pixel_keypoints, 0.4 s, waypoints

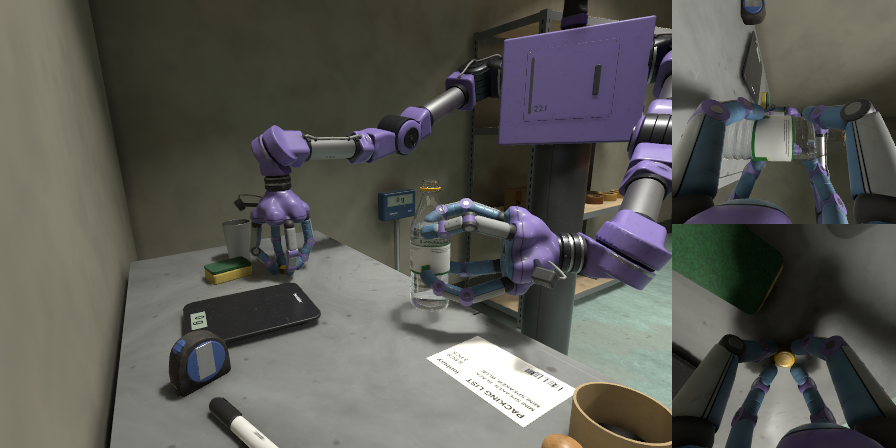R -120 97 867, 5 97 24, 91 -15 40, 34, tips 0 -27 179, 27 0 179, 0 27 179, -27 0 179. L 160 39 607, -96 -2 30, -24 -52 -82, 79, tips 0 49 177, 51 1 178, -1 -50 177, -51 -1 177. Camera 1173, -5 -97 -24

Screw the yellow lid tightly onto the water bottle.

R444486500443561505455557495t500515493i477500489m500477489r523500489 L673537500594515510595550491t500487496i476489492m512521493r522513493
